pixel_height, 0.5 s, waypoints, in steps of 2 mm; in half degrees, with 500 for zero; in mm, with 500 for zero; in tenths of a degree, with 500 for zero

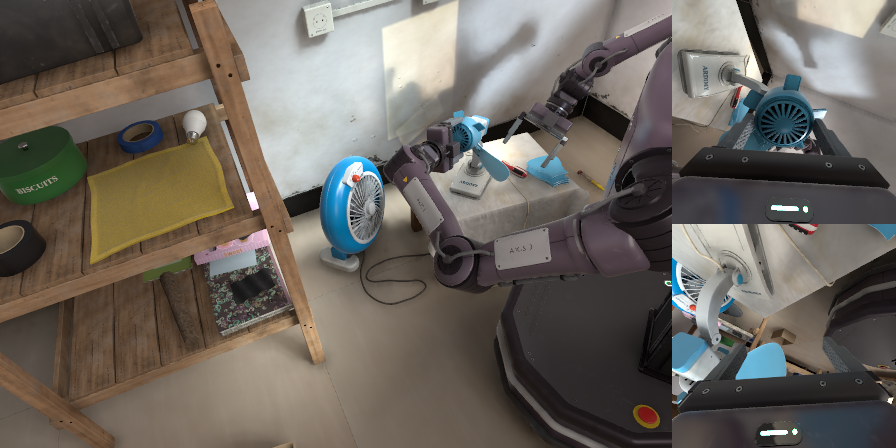R 418 826 1014, -62 67 -41, 76 38 -53, 110. L 228 745 997, 61 28 74, -1 -93 36, 85. Base. Camera 1285, -9 71 69, 99 13 0

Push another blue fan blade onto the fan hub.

R525152203467583434500 L457138269521510527490 B500500500
